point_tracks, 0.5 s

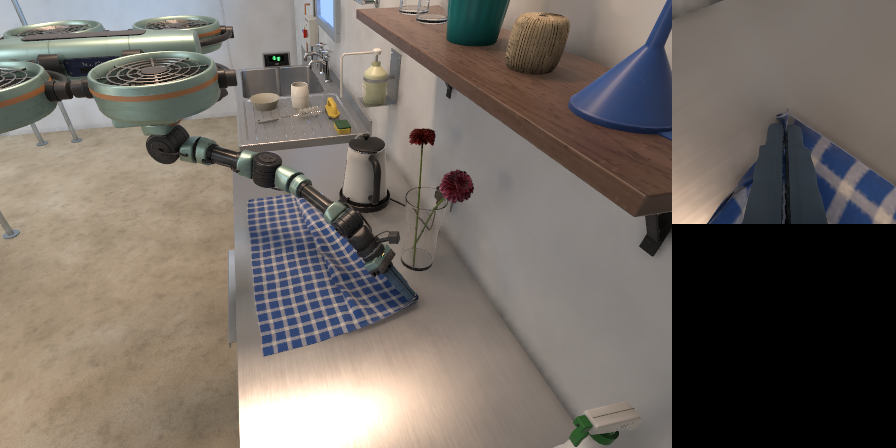R 189 181 1005, 65 75 11, -49 53 -69, 2. Camera 784, -1 -79 -61
0: (378.5, 258.6, 0.992)
1: (409.8, 290.1, 1.013)
2: (406.7, 295.7, 0.998)

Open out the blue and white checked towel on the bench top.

0: (380.1, 267.4, 1.007)
1: (417.8, 294.6, 1.007)
2: (415.1, 299.8, 0.993)
